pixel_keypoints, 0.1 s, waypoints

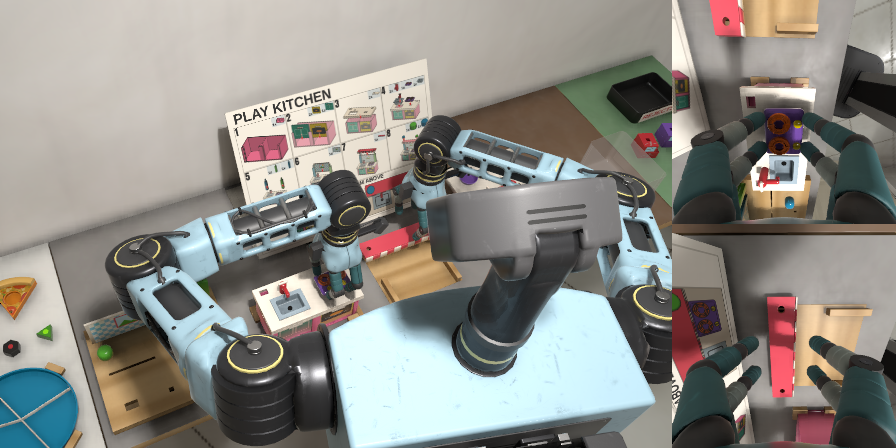R 158 -10 1317, -7 60 80, 44 74 -51, 51, tips 19 -34 131, 19 34 131, -19 34 131, -19 -34 131. L -5 95 1179, -7 60 80, 45 73 -51, 37, tips 18 26 131, 19 -27 131, -19 -27 131, -19 26 131. Base. Camera 1109, 7 -60 -80

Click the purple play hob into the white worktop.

R589432500569470502588513499t500500500i500500500m500500500r500499500 L501522501502593504490565498t500491498i500515496m500515496r500486496 B501500500
